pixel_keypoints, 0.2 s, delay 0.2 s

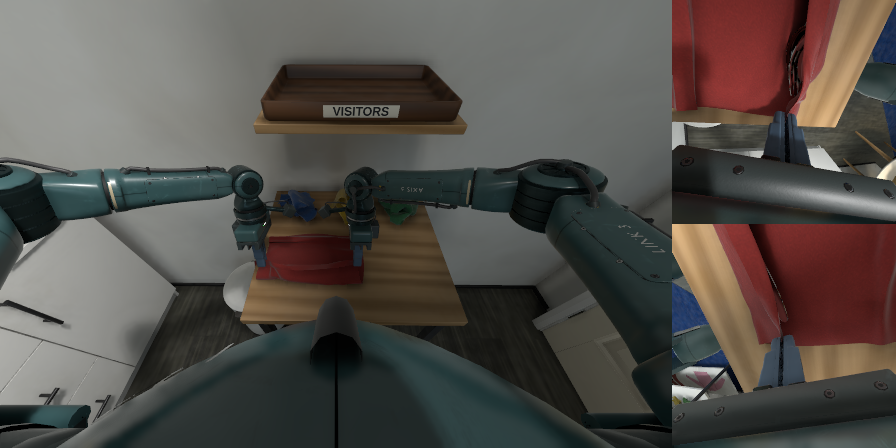R 55 94 583, 0 86 50, 1 -50 86, 2. L -189 93 571, 1 87 50, 1 50 -87, 2. Base. Head 0 48. Camera 536, 0 -67 -74

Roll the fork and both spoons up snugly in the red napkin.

R523491511520557499520546511 L417490513424558501428547513 B500500500 E501500
